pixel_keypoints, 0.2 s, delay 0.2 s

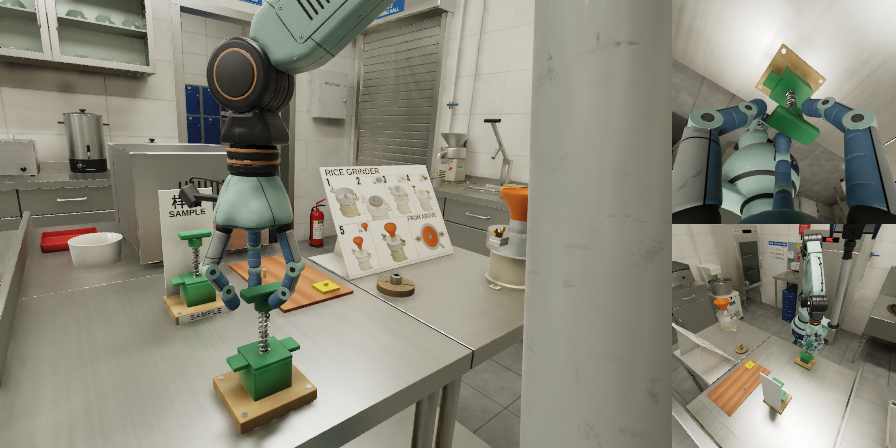R -102 86 459, -5 97 24, 73 -13 67, 42, tips 0 -29 146, 25 15 146, -25 13 147. Base. Camera 356, 4 -97 -24

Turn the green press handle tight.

R428424476376579444454557519t500476500i521511500m479513500 B500500500
